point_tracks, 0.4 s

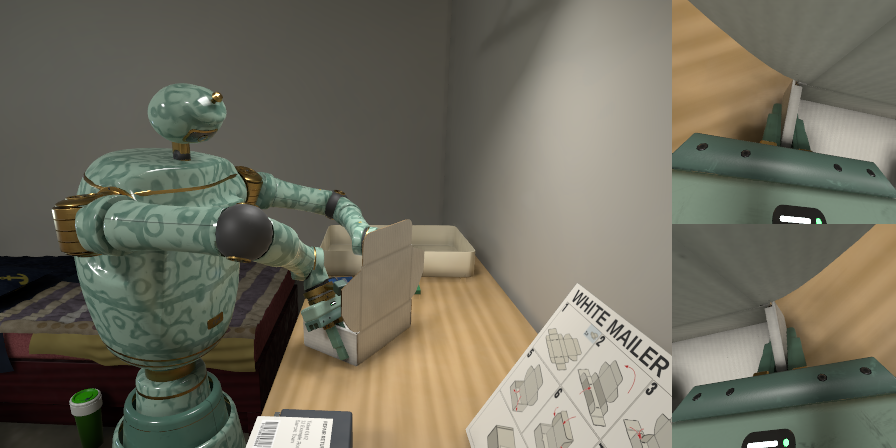R 21 276 929, 41 91 -10, -62 19 -76, 10. L 163 234 1099, 40 91 -11, -63 18 -76, 9. Base. Camera 502, -1 -97 -23
0: (322.2, 299.4, 0.942)
1: (348.6, 348.1, 0.941)
2: (340.3, 353.8, 0.918)
10: (379.2, 271.4, 1.113)
11: (395.6, 316.7, 1.088)
12: (401.5, 312.8, 1.110)
base: (0.000, 0.000, 0.000)

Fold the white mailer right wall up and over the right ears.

0: (319.2, 305.7, 0.947)
1: (346.8, 353.6, 0.943)
2: (339.3, 359.0, 0.922)
10: (379.4, 272.4, 1.115)
11: (397.4, 317.0, 1.090)
12: (402.8, 313.2, 1.111)
base: (0.000, 0.000, 0.001)
